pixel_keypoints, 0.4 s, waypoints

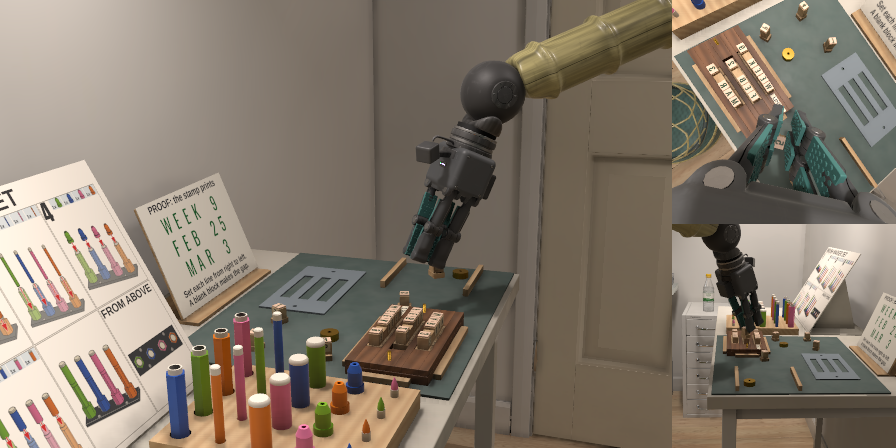R 126 36 1152, -37 92 12, -33 -25 91, 14. Camera 1236, -3 -96 -27

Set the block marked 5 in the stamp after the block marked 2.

R591438431580578416560571406
